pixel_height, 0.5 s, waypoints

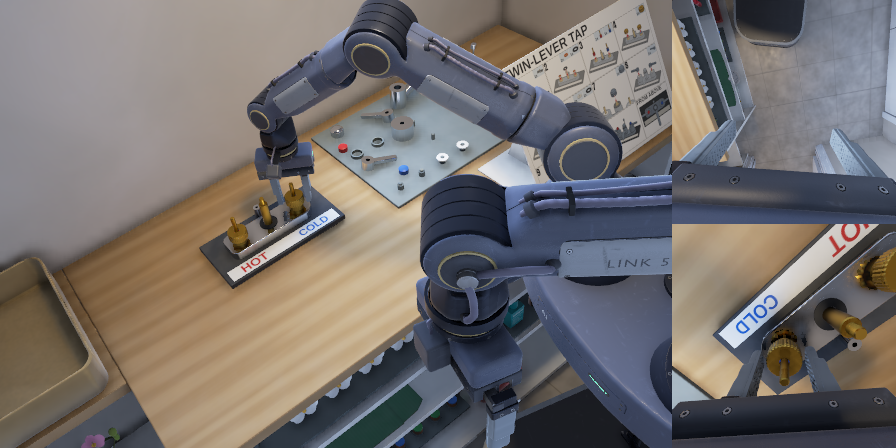R -217 910 988, 0 100 0, -100 0 -2, 47. L 47 592 340, 0 100 0, 35 0 -94, 110. Base. Camera 974, -10 71 70, 99 14 0

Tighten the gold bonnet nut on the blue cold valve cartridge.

R293195064500374500500 L465385382500500500500 B500500500
